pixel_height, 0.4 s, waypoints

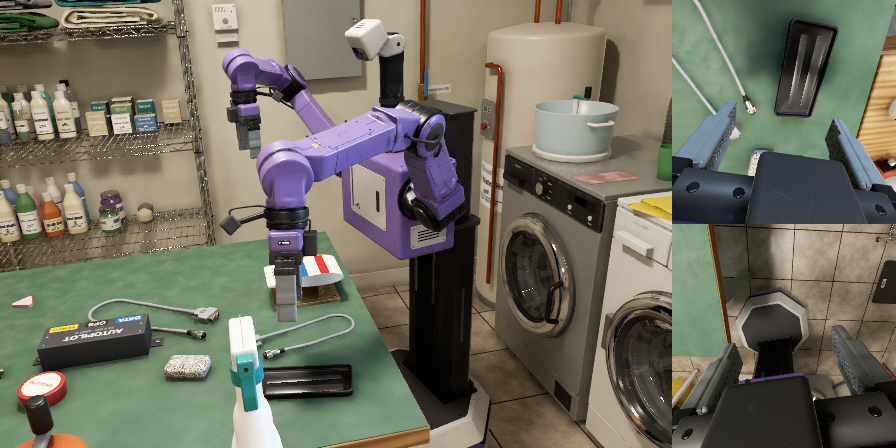R -245 363 1458, 0 100 0, -43 0 91, 94. L -93 446 784, -2 98 -21, 0 -21 -98, 94. Base. Camera 566, -2 37 93, 100 5 0

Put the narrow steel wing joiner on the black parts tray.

done
